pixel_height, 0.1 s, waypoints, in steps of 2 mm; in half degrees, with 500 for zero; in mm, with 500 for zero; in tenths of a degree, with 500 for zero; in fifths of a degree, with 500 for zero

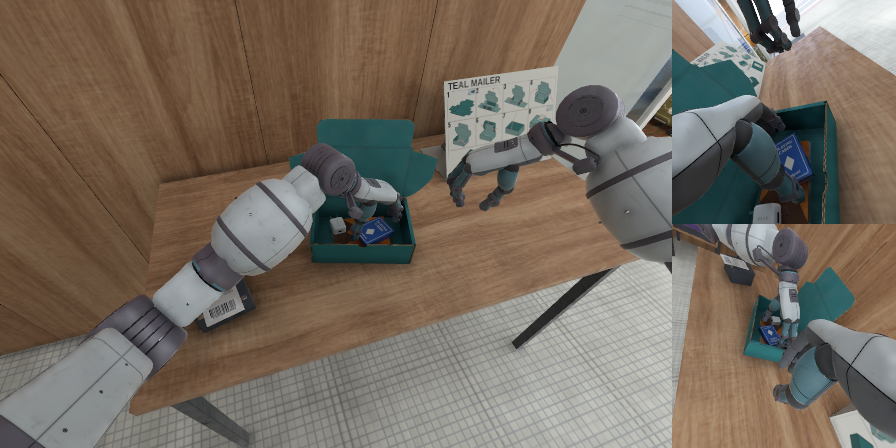R 311 475 504, 0 100 1, -93 -1 36, 31, tips 21 32 153, 29 83 154, 6 84 155. L 103 585 532, 4 100 4, -86 5 -51, 106, tips 22 7 153, 30 -120 155, 6 -120 155. Base. Head 2 48. Camera 1450, 0 74 67, 100 0 0

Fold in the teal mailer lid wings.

R472200487499500500499t500500500 L377211459500500500499t500498500i500500499m500500500 B500500500 E501499
